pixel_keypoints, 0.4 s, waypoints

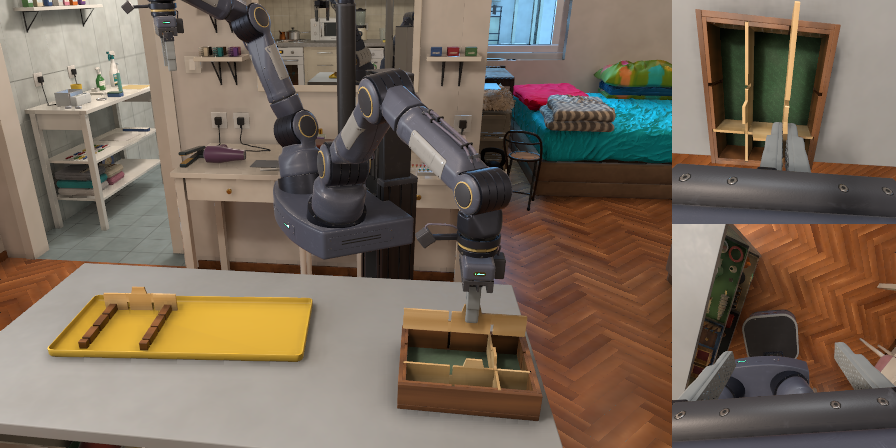R -445 -430 1489, 2 92 39, -36 -35 86, 110. L 233 154 954, 2 92 39, 15 -39 91, 3. Base. Camera 634, -2 -92 -38

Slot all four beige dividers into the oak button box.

R328189501337264501332256501 L642546502636636499637643504 B500500500
